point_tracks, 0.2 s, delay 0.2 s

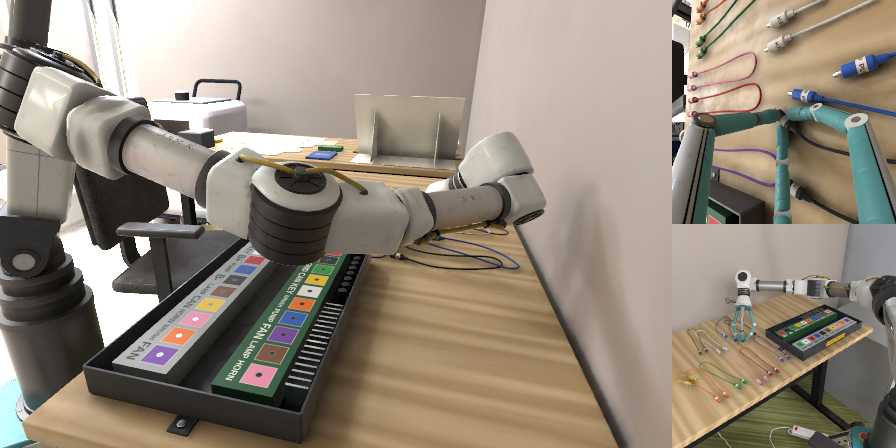R 131 33 855, -43 45 78, 41 87 -28, 11, tips 0 -12 199, 11 4 199, -11 4 199. Base. Camera 346, 2 -93 -36
0: (430.7, 211.8, 0.761)
1: (392.8, 231.8, 0.859)
2: (399.2, 244.5, 0.851)
3: (0.000, -0.012, 0.199)
4: (0.011, 0.004, 0.199)
5: (-0.011, 0.004, 0.199)
base: (0.000, 0.000, 0.000)

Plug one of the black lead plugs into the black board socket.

0: (430.9, 205.5, 0.757)
1: (393.9, 228.6, 0.854)
2: (398.1, 236.8, 0.848)
3: (0.000, -0.008, 0.198)
4: (0.005, 0.003, 0.196)
5: (-0.003, 0.002, 0.196)
